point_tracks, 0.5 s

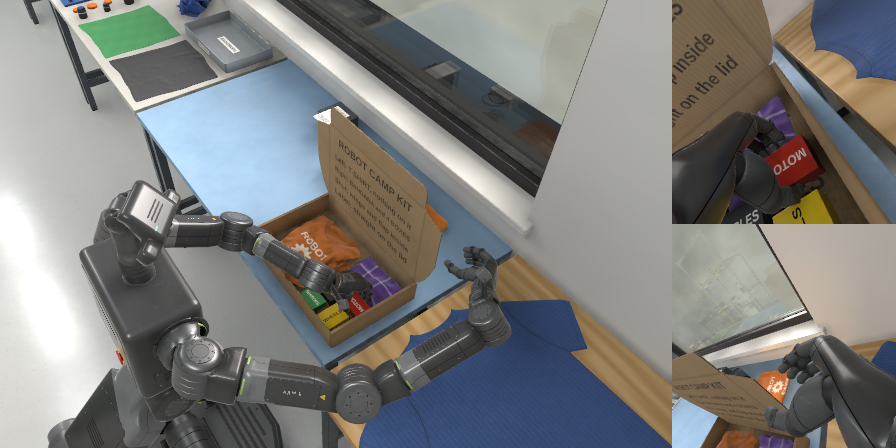R 287 80 1340, -54 -34 77, 82 -41 39, 45, tips 15 17 124, 21 77 125, 4 77 125, -12 78 122, -28 79 109. L 58 229 1636, 7 68 73, -84 44 -32, 45, tips 15 -16 124, 20 -76 125, 4 -76 125, -13 -76 122, -27 -74 109. Base. Camera 1385, 1 -68 -74
0: (496.7, 278.3, 1.247)
1: (447.5, 263.3, 1.327)
2: (468.0, 251.2, 1.352)
3: (0.015, 0.017, 0.124)
4: (0.021, 0.077, 0.125)
5: (0.004, 0.077, 0.125)
6: (-0.012, 0.078, 0.122)
7: (-0.028, 0.079, 0.109)
10: (353.2, 277.6, 1.548)
11: (345.8, 308.6, 1.625)
12: (364.8, 297.7, 1.646)
13: (0.015, -0.016, 0.124)
14: (0.020, -0.076, 0.125)
15: (0.004, -0.076, 0.125)
16: (-0.013, -0.076, 0.122)
17: (-0.027, -0.074, 0.109)
base: (0.000, 0.000, 0.000)

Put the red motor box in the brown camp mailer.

0: (496.9, 278.5, 1.247)
1: (447.8, 263.4, 1.327)
2: (468.0, 251.4, 1.352)
4: (0.021, 0.076, 0.125)
5: (0.004, 0.078, 0.125)
7: (-0.028, 0.080, 0.109)
10: (353.4, 277.6, 1.549)
11: (344.7, 309.3, 1.625)
12: (366.1, 297.1, 1.649)
13: (0.015, -0.012, 0.124)
14: (0.021, -0.081, 0.125)
15: (0.004, -0.080, 0.125)
16: (-0.013, -0.079, 0.122)
17: (-0.027, -0.077, 0.109)
